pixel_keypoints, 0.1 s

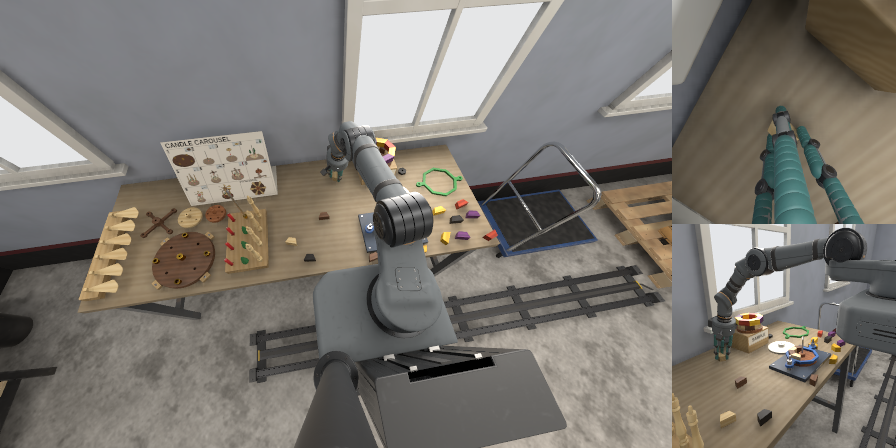R 1 -251 1159, -4 24 97, 100 2 4, 38. Base. Camera 938, 0 -46 -89

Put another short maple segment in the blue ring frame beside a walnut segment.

R500409499495426499504427499 B500500500
